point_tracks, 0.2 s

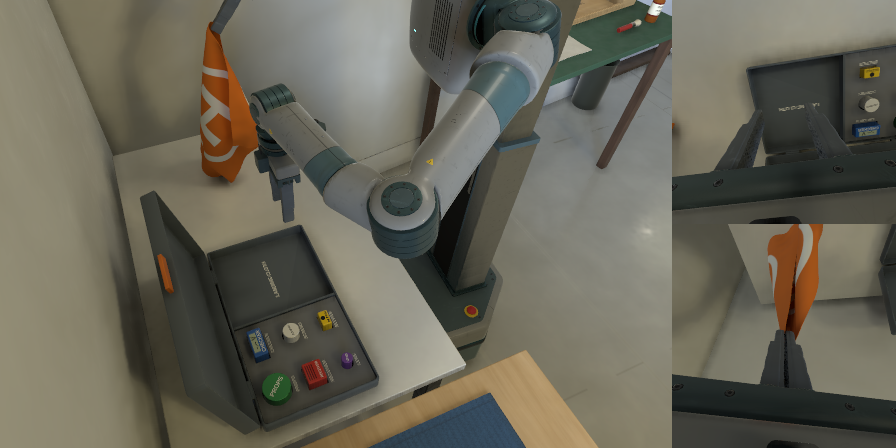R -269 -452 1142, -59 58 56, 11 74 -66, 2. L -116 -40 1104, -1 67 75, 39 69 -61, 59. Base. Camera 1005, 1 -66 -75
0: (242.8, -20.3, 1.075)
1: (217.3, 22.4, 1.149)
2: (216.8, 27.0, 1.134)
10: (278.0, 163.5, 1.015)
11: (288.2, 216.8, 1.080)
12: (276.4, 193.0, 1.128)
base: (0.000, 0.000, 0.000)

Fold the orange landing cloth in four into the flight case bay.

0: (242.9, -20.4, 1.075)
1: (217.3, 22.5, 1.148)
2: (216.9, 26.8, 1.135)
10: (278.0, 163.6, 1.014)
11: (288.2, 216.9, 1.080)
12: (276.4, 193.0, 1.128)
